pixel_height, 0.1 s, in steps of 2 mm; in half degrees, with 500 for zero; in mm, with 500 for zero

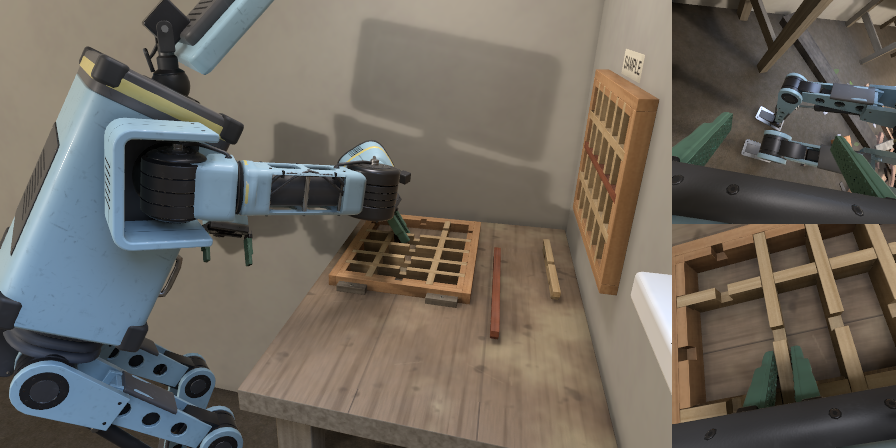R 158 501 1132, 51 84 -17, -31 0 -95, 17. L -288 570 1165, 13 71 -69, -74 -39 -54, 110. Camera 1300, -1 38 92, 100 2 0

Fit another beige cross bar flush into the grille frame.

R404235399500500500514 L227258365
